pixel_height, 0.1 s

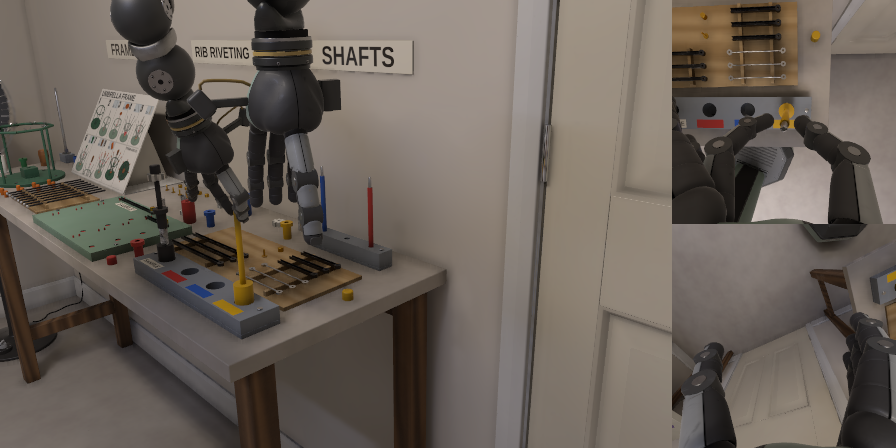R -54 191 633, 0 100 0, -33 0 94, 126, tips 0 -75 145, 23 74 147, 0 74 147, -23 74 147. L -168 275 917, 27 92 28, 60 7 -79, 21, tips 0 20 145, 23 -102 129, 0 -18 146, -23 -99 132. Base. Camera 465, -1 32 95, 100 4 0

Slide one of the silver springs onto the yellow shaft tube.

R291207274500500500500 L231185227500500500502t500502500i500500500m500498500r500498498 B500500500
